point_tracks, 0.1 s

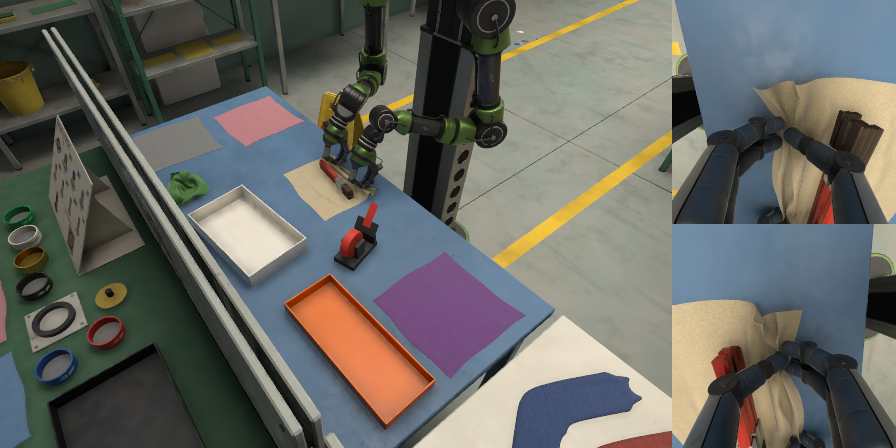R 1 -222 1506, 3 70 72, 85 -40 35, 0, tips 0 -4 142, 12 5 144, -12 6 144. L 90 -135 1418, 3 70 72, -84 41 -36, 0, tips 0 9 142, 12 -8 144, -12 -8 144. Base. Camera 944, -3 -69 -72
0: (334.3, 132.3, 1.420)
1: (333.0, 161.9, 1.502)
2: (337.8, 159.9, 1.509)
3: (0.000, -0.004, 0.142)
4: (0.012, 0.005, 0.144)
5: (-0.012, 0.006, 0.144)
10: (362.2, 153.8, 1.332)
11: (359.2, 184.0, 1.414)
12: (364.1, 181.8, 1.422)
13: (0.000, 0.009, 0.142)
14: (0.012, -0.008, 0.144)
15: (-0.012, -0.008, 0.144)
base: (0.000, 0.000, 0.000)

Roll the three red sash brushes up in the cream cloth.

0: (334.2, 132.9, 1.422)
1: (332.9, 162.4, 1.504)
2: (337.8, 160.4, 1.511)
3: (0.000, 0.008, 0.135)
4: (0.012, -0.005, 0.139)
5: (-0.012, -0.005, 0.139)
10: (361.9, 154.8, 1.334)
11: (357.8, 185.5, 1.414)
12: (365.3, 182.0, 1.425)
13: (0.000, 0.015, 0.145)
14: (0.012, -0.014, 0.146)
15: (-0.012, -0.014, 0.146)
